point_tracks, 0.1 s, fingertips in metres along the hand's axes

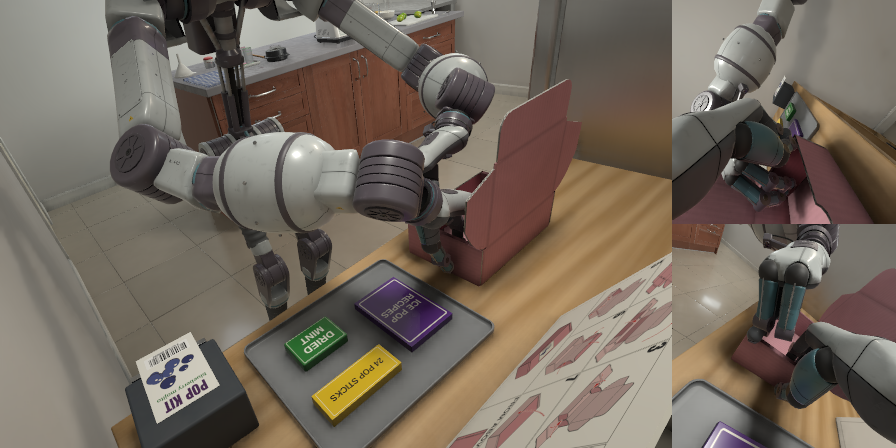R 199 55 692, 29 79 54, 72 -55 43, 16, tips 22 40 153, 29 76 154, 6 77 155. L 164 1 715, 16 99 1, 84 -14 53, 0, tips 45 -80 127, 27 -59 73, 8 -50 80. Base. Camera 1363, -14 -83 -54
0: (442.1, 196.9, 0.628)
1: (446.1, 261.8, 0.685)
2: (458.6, 249.6, 0.700)
3 thumb: (0.022, 0.040, 0.153)
4 index: (0.029, 0.076, 0.154)
5 middle: (0.006, 0.077, 0.155)
10: (418.0, 155.7, 0.714)
11: (433.0, 222.9, 0.720)
12: (424.7, 224.5, 0.709)
13 thumb: (0.045, -0.080, 0.127)
14 index: (0.027, -0.059, 0.073)
15 middle: (0.008, -0.050, 0.080)
base: (0.000, 0.000, 0.000)

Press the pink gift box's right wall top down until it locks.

0: (443.9, 198.8, 0.627)
1: (447.5, 263.6, 0.684)
2: (460.1, 251.3, 0.699)
3 thumb: (0.022, 0.041, 0.153)
5 middle: (0.006, 0.077, 0.154)
10: (416.1, 160.1, 0.715)
11: (432.6, 226.9, 0.719)
12: (424.2, 228.7, 0.708)
13 thumb: (0.050, -0.055, 0.142)
14 index: (0.027, -0.058, 0.073)
15 middle: (0.007, -0.050, 0.080)
